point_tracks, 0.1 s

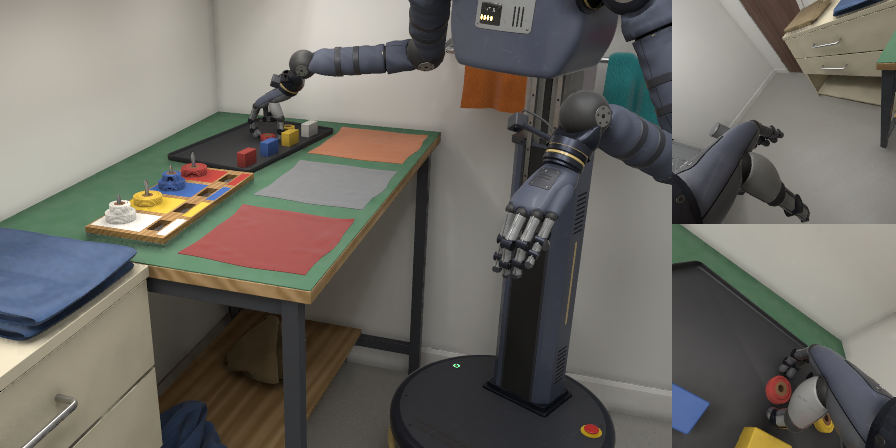R -182 -239 2101, 0 92 38, -87 -19 45, 54, tips 15 12 124, 23 81 125, 6 81 125, -10 40 66, -21 39 59. L 279 45 1166, 0 93 38, 71 -27 65, 96, tips 15 12 123, 21 -106 124, 4 -106 125, -13 -107 122, -28 -104 102. Base. Camera 596, 0 -93 -38
0: (265.6, 89.0, 2.055)
1: (278.5, 135.4, 2.084)
2: (255.4, 131.6, 2.117)
3: (0.015, 0.012, 0.124)
4: (0.023, 0.081, 0.125)
5: (0.006, 0.081, 0.125)
6: (-0.010, 0.040, 0.066)
7: (-0.021, 0.039, 0.059)
10: (530.8, 176.5, 1.120)
11: (544.0, 242.2, 1.204)
12: (500.5, 264.9, 1.128)
13: (0.015, 0.012, 0.123)
14: (0.021, -0.106, 0.124)
15: (0.004, -0.106, 0.125)
16: (-0.013, -0.107, 0.122)
17: (-0.028, -0.104, 0.102)
base: (0.000, 0.000, 0.000)

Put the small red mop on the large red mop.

0: (265.6, 89.2, 2.055)
1: (278.5, 135.6, 2.084)
2: (255.3, 131.7, 2.117)
3: (0.015, 0.013, 0.124)
4: (0.024, 0.081, 0.125)
10: (530.8, 176.5, 1.120)
11: (544.0, 242.2, 1.204)
12: (500.6, 264.9, 1.128)
